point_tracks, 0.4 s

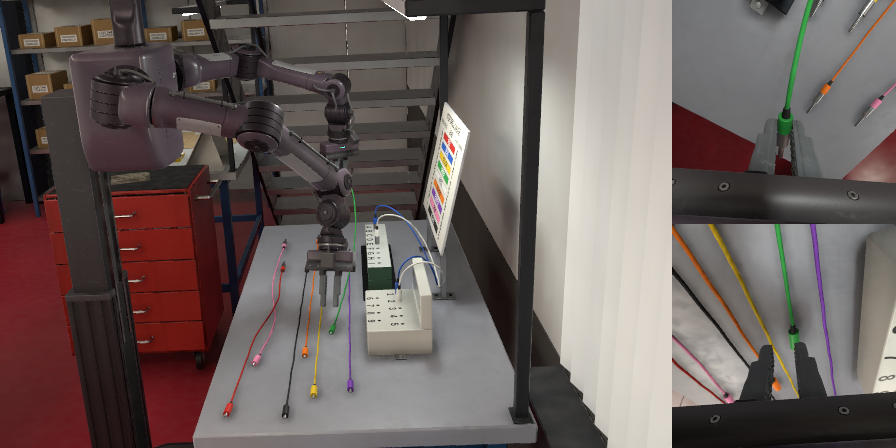R -15 184 1718, -4 99 -10, 98 2 -21, 19. L 13 -138 2237, 3 93 36, -89 19 -41, 12. Base. Camera 1630, -5 -95 -32
0: (330.7, 250.2, 1.731)
1: (320.4, 300.5, 1.722)
2: (336.5, 301.2, 1.714)
10: (338.1, 140.0, 2.194)
11: (334.5, 178.8, 2.231)
12: (343.7, 177.1, 2.244)
base: (0.000, 0.000, 0.000)

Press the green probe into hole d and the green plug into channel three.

0: (332.9, 267.9, 1.716)
1: (322.8, 318.8, 1.707)
2: (339.1, 319.5, 1.700)
10: (338.1, 140.0, 2.193)
11: (336.2, 178.5, 2.233)
12: (342.0, 177.4, 2.241)
